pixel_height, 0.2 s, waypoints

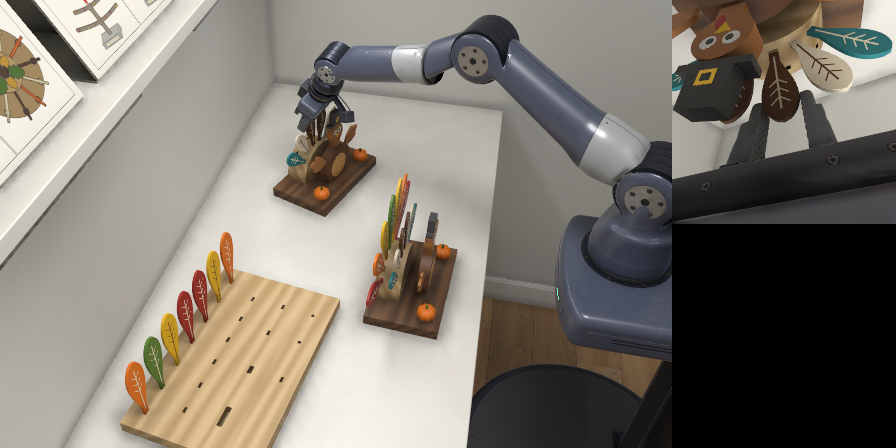R -69 918 1348, -29 88 37, -53 17 -83, 33. Base. Camera 1096, 0 68 74, 100 0 0

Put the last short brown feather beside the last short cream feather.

R307122173500500500489 B500500500
